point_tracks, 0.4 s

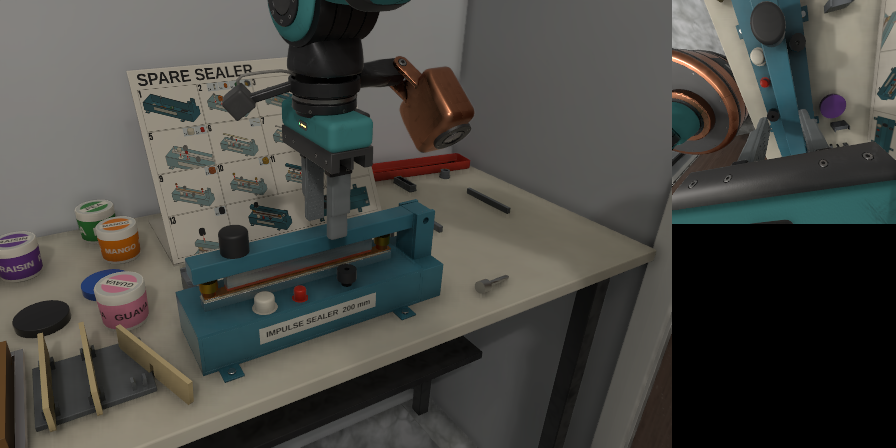R -12 -7 576, 0 89 45, -49 -39 78, 41. Camera 379, 0 -89 -45
0: (323.5, 107.5, 0.522)
1: (338.3, 227.6, 0.552)
2: (311.5, 205.9, 0.600)

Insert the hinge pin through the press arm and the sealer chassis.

0: (440.6, 102.8, 0.523)
1: (449.8, 222.5, 0.555)
2: (411.6, 202.0, 0.600)
